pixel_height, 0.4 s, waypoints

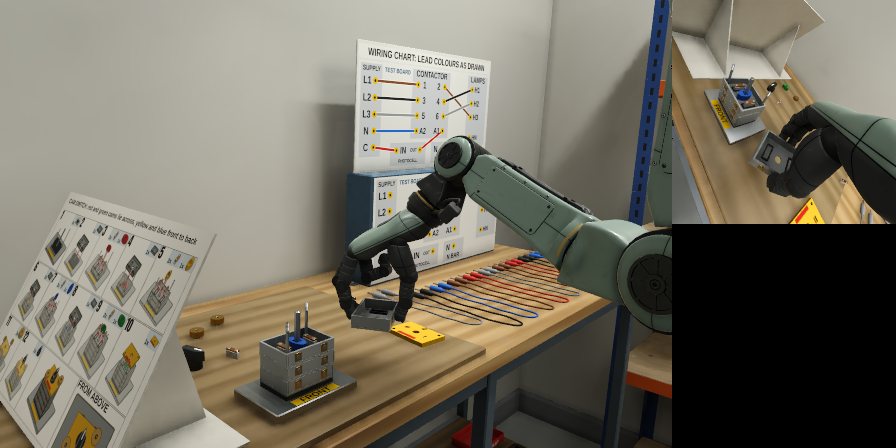R 68 292 824, 0 100 0, -96 0 28, 55, tips 19 18 149, 31 92 150, 8 92 150, -14 52 68. Base. Camera 399, 0 19 98, 100 -2 0

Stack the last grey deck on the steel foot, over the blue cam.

R346275170500524500485t501511499i500495500m499495499r500500500 B500500500
